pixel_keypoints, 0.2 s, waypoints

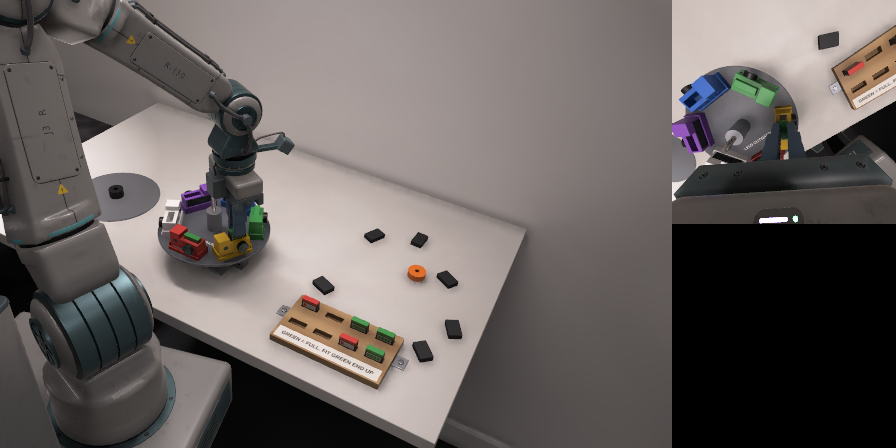R -171 3 1025, -7 80 60, 54 54 -65, 9. Camera 759, 8 -79 -61

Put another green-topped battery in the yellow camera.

R399430513398511509403521515
